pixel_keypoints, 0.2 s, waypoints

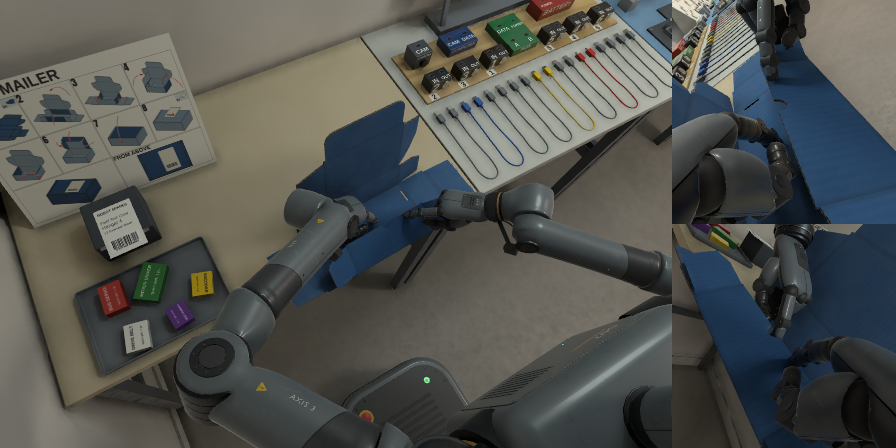R 228 -1 1029, -32 33 89, -90 -40 -18, 0, tips 35 77 95, 30 118 117, 6 40 64, -13 38 59. L 27 19 1021, -7 43 90, -80 51 -31, 0, tips 36 -77 94, 30 -111 120, 6 -40 64, -13 -38 60. Base. Camera 1791, 7 -42 -90

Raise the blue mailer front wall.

R623469511599501510592496511t501501500i499490504m500500500r500500500 L516480514505521510512515511t500500500i498518506m500500500r500500500 B500500500
